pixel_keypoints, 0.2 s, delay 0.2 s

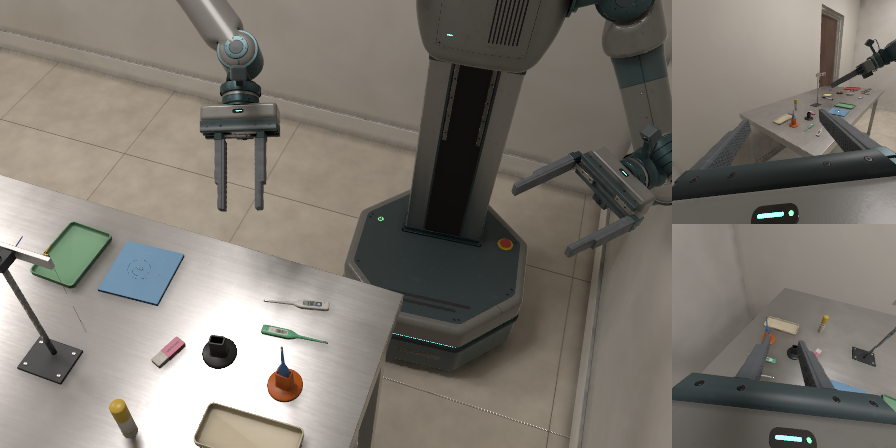R -158 -35 1127, 2 99 -17, -100 3 5, 50. L 340 -11 1097, -88 39 -25, -47 -72 52, 128. Camera 1081, 1 -65 -76

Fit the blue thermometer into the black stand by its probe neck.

R427458465450567480408568476 L765446501680440501737537500
